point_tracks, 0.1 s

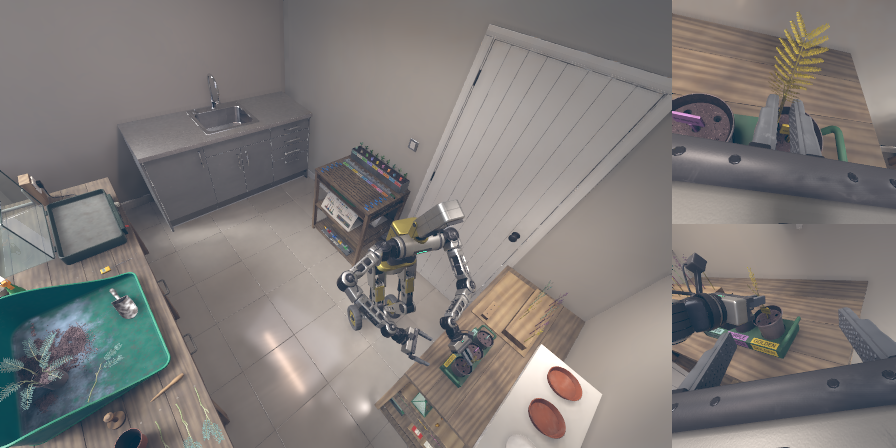R 424 586 1288, 87 49 3, -34 66 -66, 110. L 663 675 1371, 49 86 -13, -80 38 -47, 13. Base. Camera 1475, 11 -68 -73
0: (404.4, 337.5, 1.284)
1: (428.5, 336.7, 1.331)
2: (425.0, 363.8, 1.245)
10: (456.4, 337.9, 1.387)
11: (467.8, 362.4, 1.363)
12: (471.6, 358.2, 1.378)
base: (0.000, 0.000, 0.000)

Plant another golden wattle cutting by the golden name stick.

0: (404.4, 337.5, 1.284)
1: (428.5, 336.6, 1.331)
2: (425.0, 363.8, 1.245)
10: (452.6, 331.9, 1.391)
11: (463.9, 356.2, 1.367)
12: (467.8, 352.1, 1.383)
